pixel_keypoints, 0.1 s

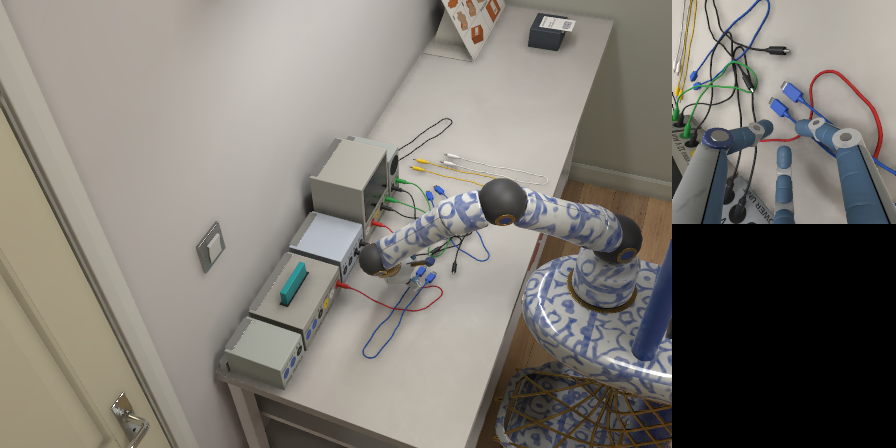R 189 124 1854, 40 17 90, -39 92 0, 29, tips 0 -22 147, 20 12 147, -19 12 147. Base. Camera 2287, -8 -70 -71

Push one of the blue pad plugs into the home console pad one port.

R560564512580555511573581512t500500500i500500500m500500500 B500500500
